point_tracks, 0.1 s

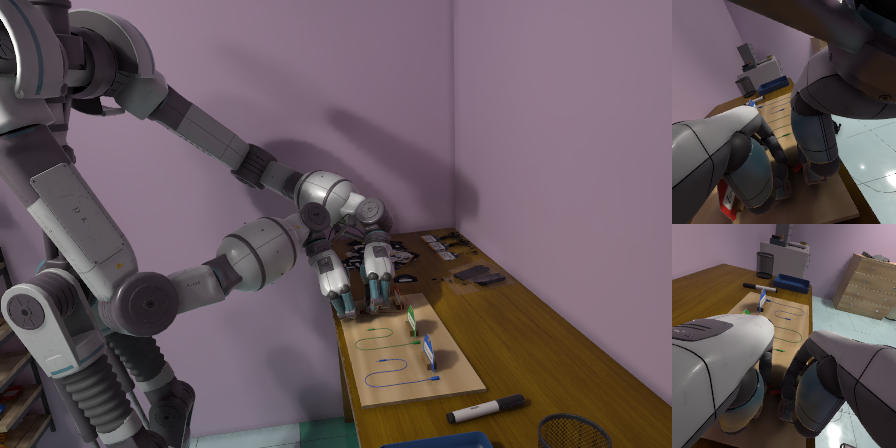R 45 219 1114, 41 86 32, 0 35 -94, 0, tips 23 52 131, 28 64 134, 9 56 79. L 85 211 1113, -9 99 6, -21 -8 97, 0, tips 23 -49 134, 28 -65 136, 9 -54 86. Base. Camera 535, -8 -96 -28
0: (333.2, 273.7, 1.076)
1: (353.7, 313.1, 1.123)
2: (354.0, 317.5, 1.104)
3: (0.023, 0.052, 0.131)
4: (0.028, 0.064, 0.134)
5: (0.009, 0.056, 0.079)
10: (375.5, 261.9, 1.106)
11: (369.7, 310.8, 1.123)
12: (372.1, 313.0, 1.104)
13: (0.023, -0.049, 0.134)
14: (0.028, -0.065, 0.136)
15: (0.009, -0.054, 0.086)
base: (0.000, 0.000, 0.000)

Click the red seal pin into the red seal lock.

0: (333.2, 274.6, 1.076)
1: (353.6, 313.9, 1.123)
2: (353.9, 318.4, 1.105)
3: (0.027, 0.070, 0.121)
4: (0.032, 0.046, 0.122)
5: (0.009, 0.055, 0.079)
10: (376.1, 262.2, 1.107)
11: (370.2, 311.0, 1.124)
12: (372.7, 313.3, 1.104)
13: (0.024, -0.053, 0.132)
14: (0.029, -0.059, 0.133)
15: (0.009, -0.054, 0.085)
